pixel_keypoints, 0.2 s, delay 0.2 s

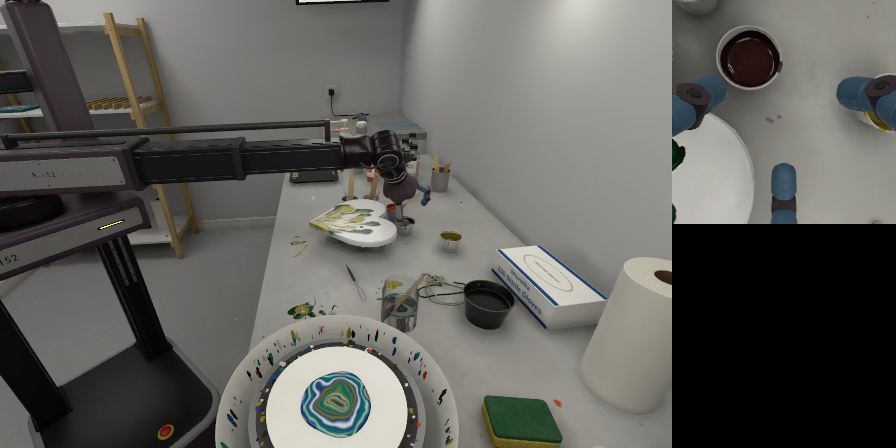R 206 -46 956, 38 49 79, 62 50 -61, 73, tips 0 -46 147, 38 22 146, -38 22 146. Camera 541, -3 -88 -47

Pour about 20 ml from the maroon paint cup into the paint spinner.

R570428584556461570583482578t500500500i502501500m497501500
